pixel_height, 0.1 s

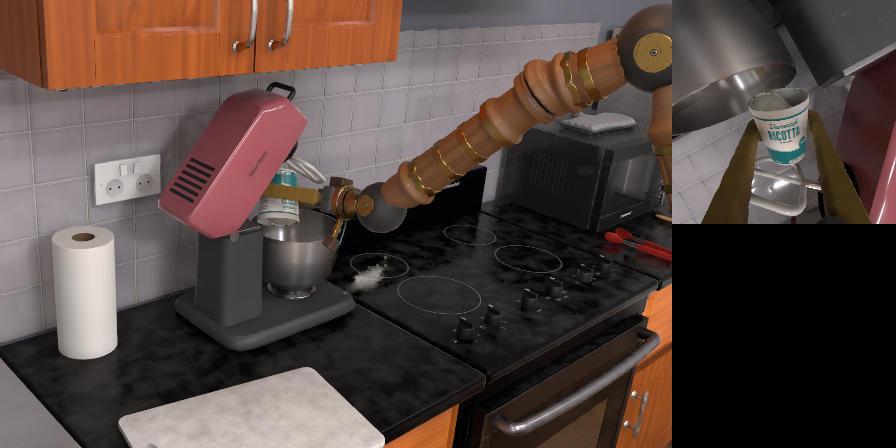R -97 548 1562, -69 20 70, -71 -35 -60, 86. Camera 806, 3 36 93, 100 -8 0

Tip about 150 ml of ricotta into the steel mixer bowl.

R270191259500500500490
